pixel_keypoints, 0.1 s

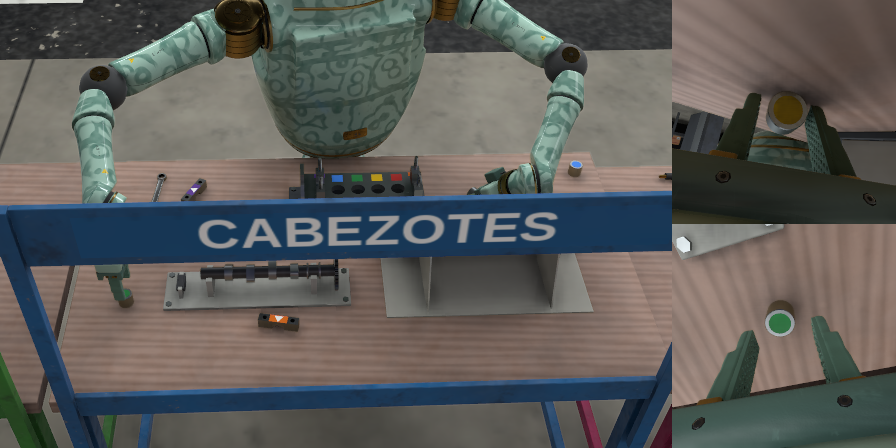R -424 118 1714, -1 70 71, 1 71 -70, 48. L 320 -66 1977, -44 11 89, -79 42 -44, 41. Base. Camera 1359, 1 -71 -70

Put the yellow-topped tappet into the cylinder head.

R276525500 L671444500632461502645450498
